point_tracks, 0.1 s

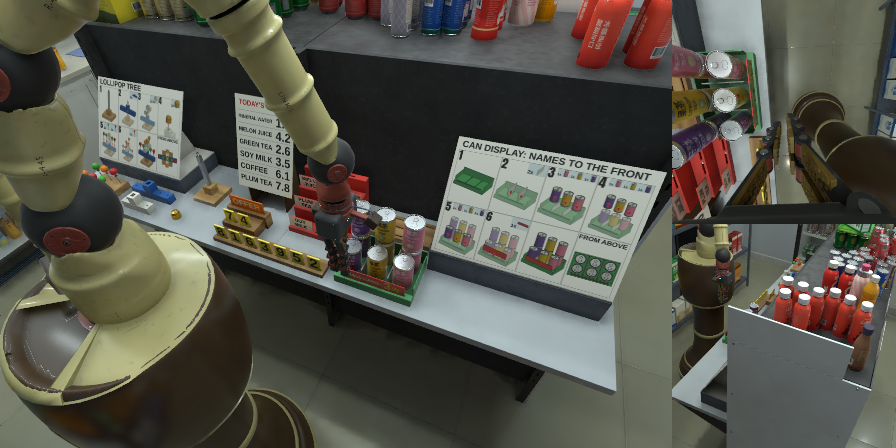R 13 88 842, 8 71 70, -43 66 -62, 8. Base. Camera 1702, -6 -72 -69
0: (336.7, 224.3, 0.758)
1: (343.4, 257.6, 0.851)
2: (338.0, 266.8, 0.834)
base: (0.000, 0.000, 0.000)

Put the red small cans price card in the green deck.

0: (332.0, 225.1, 0.734)
1: (342.6, 253.7, 0.838)
2: (329.0, 276.2, 0.795)
